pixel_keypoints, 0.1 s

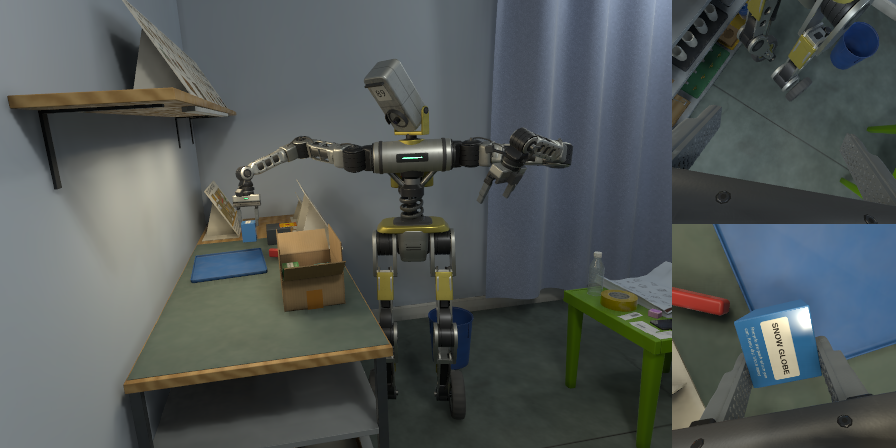R -362 0 1850, 7 99 10, -99 7 -9, 55. L 513 -89 1445, -19 75 63, 87 -17 47, 110. Base. Camera 556, -6 -97 -23

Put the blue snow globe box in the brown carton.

R412444480423486482407489479 L672412500 B500500500
